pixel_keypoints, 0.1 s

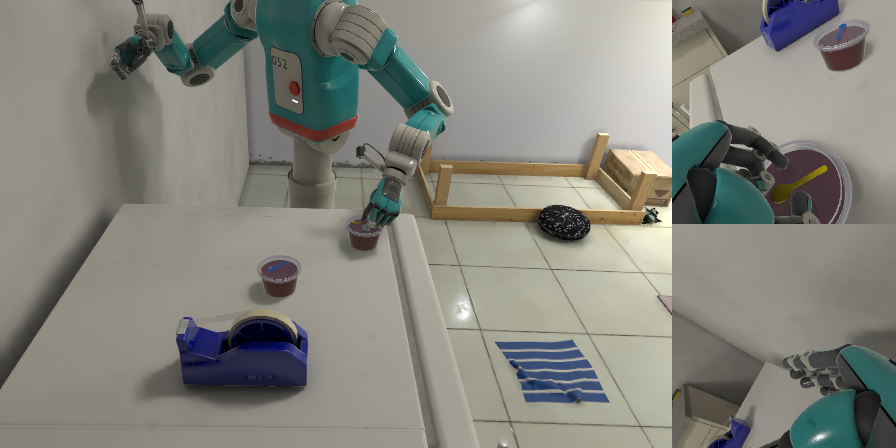R -352 -298 914, 53 40 -75, -79 56 -26, 63, tips 10 -8 81, 14 69 82, 3 70 83, -8 70 80, -19 69 68. L 49 1 917, -51 73 46, 0 -54 84, 10, tips 11 -17 72, 11 -45 73, 4 -29 49, -6 -26 43, -14 -26 39. Camera 1371, 4 -85 -53

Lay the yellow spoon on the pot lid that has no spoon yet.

R285231500 L566416497526488500527504495t500500500i500500500m500500500r500500500l500500500
